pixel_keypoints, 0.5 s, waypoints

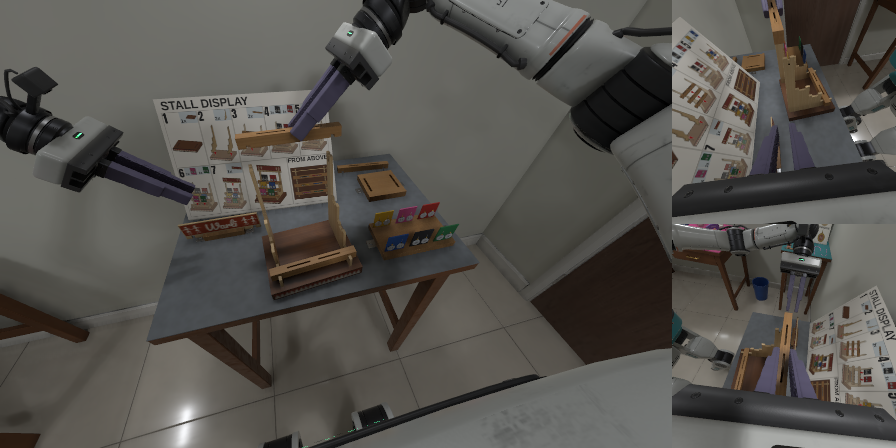R -66 -169 394, -68 63 38, -27 -70 66, 17. L -295 -61 437, 69 36 63, 25 69 -67, 20. Base. Head -14 46. Camera 1245, 0 -69 -72

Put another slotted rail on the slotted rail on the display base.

R520365518475449521471440492 L267402499347461500351443500 E499500
